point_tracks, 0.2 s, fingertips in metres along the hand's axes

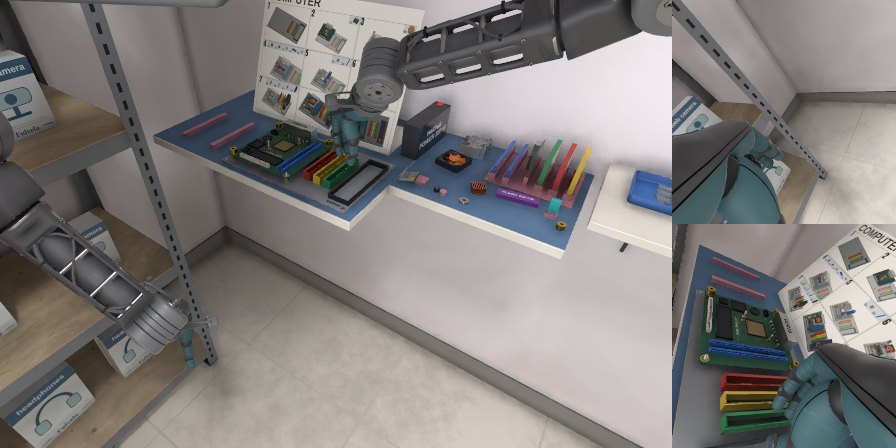R 21 -139 809, 0 77 64, -33 -61 72, 23, tips 15 28 124, 24 66 126, 6 66 125, -10 40 66. L -308 242 851, 0 77 63, 34 60 -73, 96, tips 15 12 123, 21 -106 124, 4 -106 125, -13 -107 122. Camera 1364, 0 -77 -64
0: (346.6, 94.3, 0.732)
1: (349.6, 158.2, 0.794)
2: (342.0, 147.8, 0.825)
3 thumb: (0.015, 0.028, 0.124)
4 index: (0.024, 0.066, 0.126)
5 middle: (0.006, 0.066, 0.125)
6 ring: (-0.010, 0.040, 0.066)
10: (173.0, 301.6, 0.775)
11: (189.6, 362.6, 0.809)
12: (185.1, 317.8, 0.893)
13 thumb: (0.015, 0.012, 0.123)
14 index: (0.021, -0.106, 0.124)
15 middle: (0.004, -0.106, 0.125)
16 ring: (-0.013, -0.107, 0.122)

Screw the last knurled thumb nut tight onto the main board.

0: (375.6, 98.6, 0.719)
1: (378.3, 162.8, 0.782)
2: (364.9, 153.3, 0.809)
4 index: (0.023, 0.066, 0.125)
10: (173.0, 301.5, 0.775)
11: (189.6, 362.5, 0.809)
12: (185.1, 317.7, 0.893)
